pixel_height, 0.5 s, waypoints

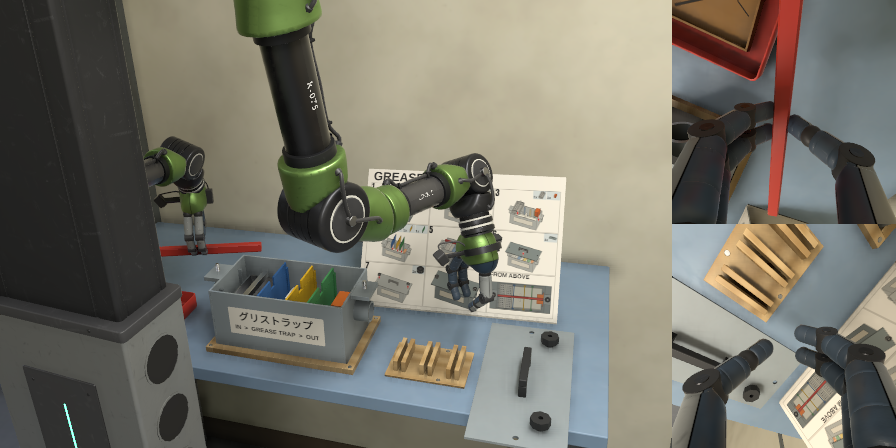R 204 701 1157, -10 98 20, -42 -22 88, 19, tips 0 -19 145, 12 18 147, -12 18 146. L -348 705 1445, -1 100 -8, 0 8 100, 7, tips 0 10 144, 12 -15 146, -12 -14 146. Base. Camera 831, -3 42 91, 100 6 0

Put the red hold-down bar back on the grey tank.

R527343082491411487501i500500500m500501500 L243240183499524500493t500469480i500526487m500528486 B500500500
